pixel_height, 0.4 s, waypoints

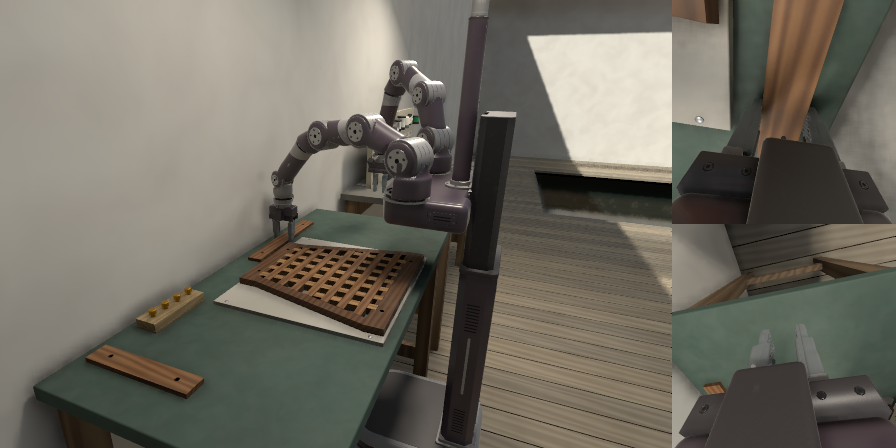R 193 435 1711, 0 100 0, 92 0 -39, 28. L -188 552 1430, 0 100 -1, -93 0 37, 50. Base. Camera 566, 0 33 94, 100 -1 0

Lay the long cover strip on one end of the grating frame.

R379188132500500500500 L283234023500500500490
